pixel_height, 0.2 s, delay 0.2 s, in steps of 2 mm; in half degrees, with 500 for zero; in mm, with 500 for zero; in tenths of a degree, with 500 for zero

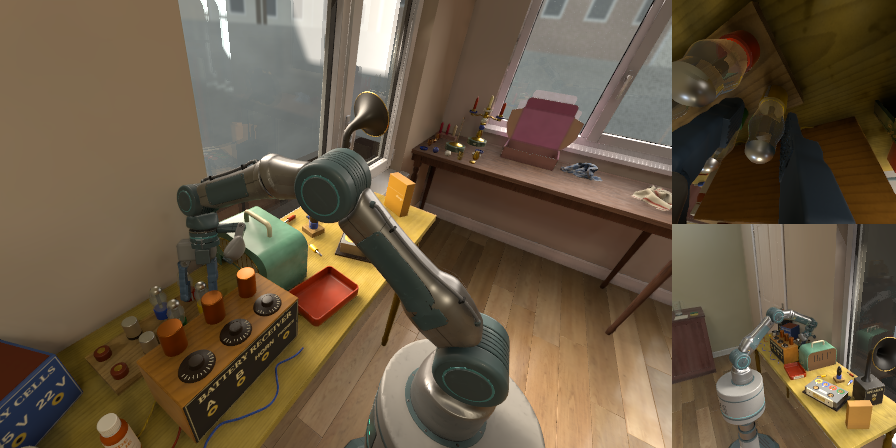R -271 613 539, 8 93 -35, 97 0 23, 46. Base. Camera 1645, 5 56 83, 100 -9 0

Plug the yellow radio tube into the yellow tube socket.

R209293516500500500460 B500500500
